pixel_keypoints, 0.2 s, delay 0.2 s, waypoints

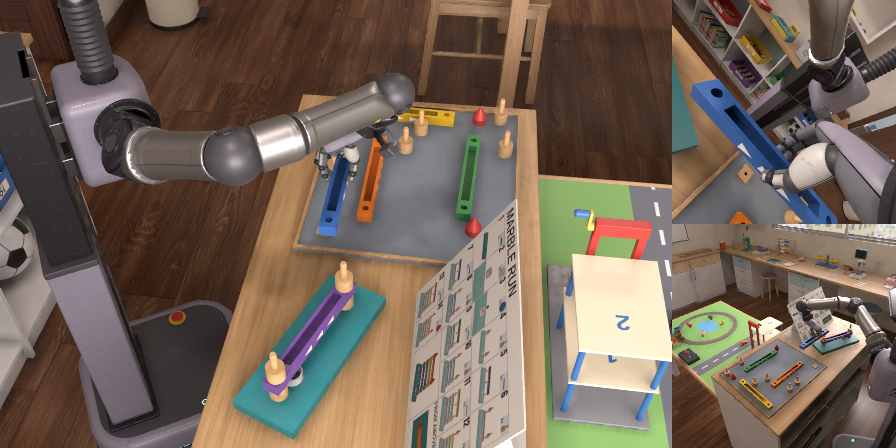R 5 -89 1412, 4 70 71, -99 -6 11, 25, tips 14 20 106, 17 57 106, 2 57 106, -9 34 56. Base. Camera 1961, -3 -70 -71

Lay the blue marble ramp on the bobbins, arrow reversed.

R501352497510430498494429497t500520495i500490498m501491497r500499500 B502463403
